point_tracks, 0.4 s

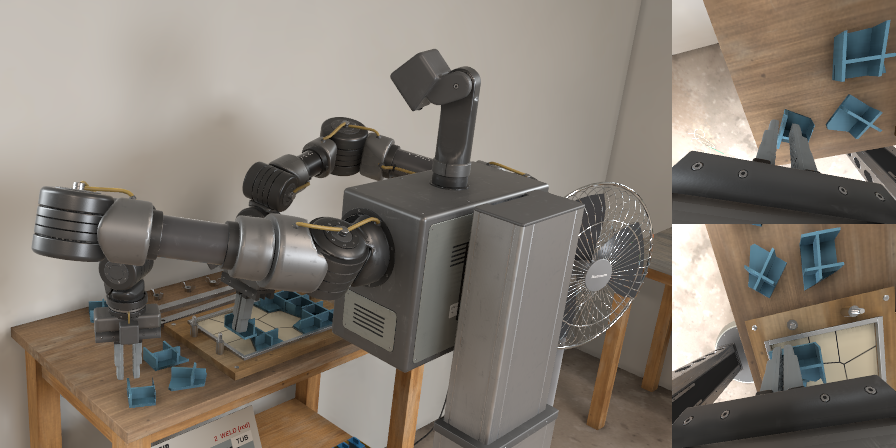R -190 199 1578, -20 95 22, -69 -30 66, 3. L -375 265 1438, -7 94 34, 95 -4 32, 17. Base. Camera 808, 8 -94 -33
0: (249.8, 266.3, 1.551)
1: (242.5, 325.8, 1.570)
2: (235.5, 321.4, 1.585)
10: (126.3, 309.8, 1.398)
11: (137.6, 368.8, 1.444)
12: (116.6, 370.7, 1.432)
base: (0.000, 0.000, 0.000)

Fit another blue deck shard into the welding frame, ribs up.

0: (250.1, 269.6, 1.555)
1: (242.3, 328.7, 1.574)
2: (236.1, 324.8, 1.587)
10: (126.8, 309.4, 1.399)
11: (138.0, 368.5, 1.445)
12: (117.1, 370.4, 1.433)
